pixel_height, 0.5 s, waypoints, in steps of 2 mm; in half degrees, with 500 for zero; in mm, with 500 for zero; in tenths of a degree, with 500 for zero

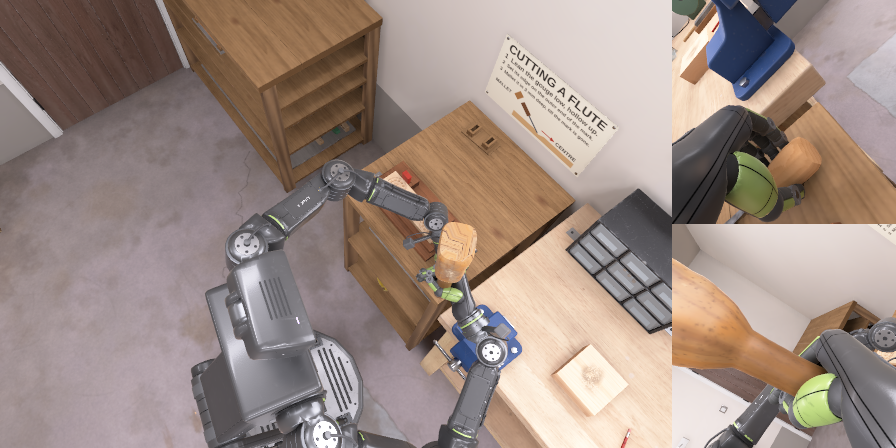R 170 1036 354, -93 -17 31, 32 -4 95, 0, tips 13 52 118, 20 38 120, 5 35 117, -11 44 118, -27 47 108. L 296 1405 481, 5 100 2, -51 1 86, 32, tips 16 -23 124, 21 -71 125, 3 -69 125, -12 -65 121, -27 -67 109. Base. Camera 2278, -2 91 42, 100 2 0

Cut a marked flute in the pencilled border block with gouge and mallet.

R421268631509505516500t509528483i497476481m499500500r500500500l501500500 L443271437500500500485t501465487i499521494m501513496r500504498l500500500 B500500500
